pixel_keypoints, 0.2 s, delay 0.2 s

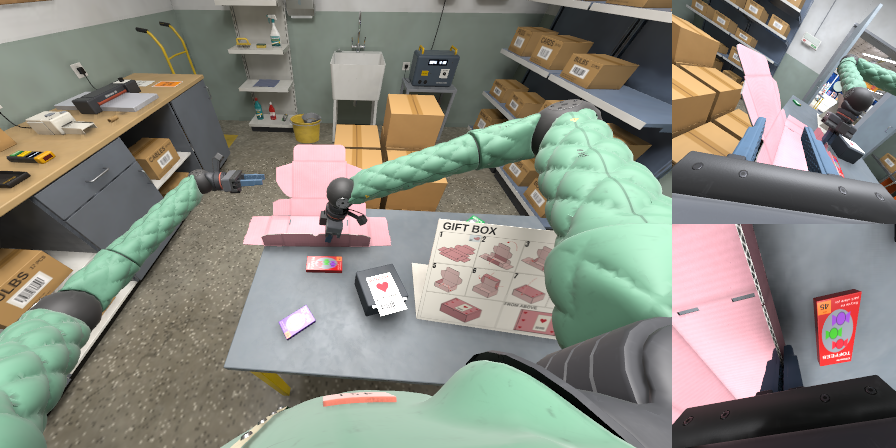R -26 48 797, -21 65 73, -1 75 -67, 3. L -283 -166 854, 99 -7 12, 14 49 -86, 50. Base. Head -13 47. Camera 674, 0 -67 -74

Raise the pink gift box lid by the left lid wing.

R499484502492517496491522505 L390434498422437498425428498 B500500500
